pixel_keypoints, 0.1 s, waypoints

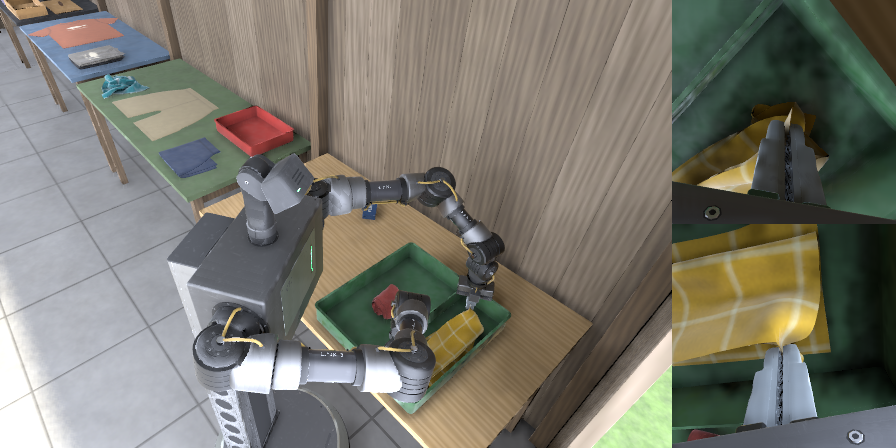R 206 406 1323, 10 68 73, -76 53 -39, 2. L 456 277 1474, 4 73 68, 95 18 -24, 2. Base. Camera 1252, 1 -75 -66

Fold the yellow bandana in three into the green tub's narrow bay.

R571652436575676443572680447 L650566447645602452641601451 B500500500
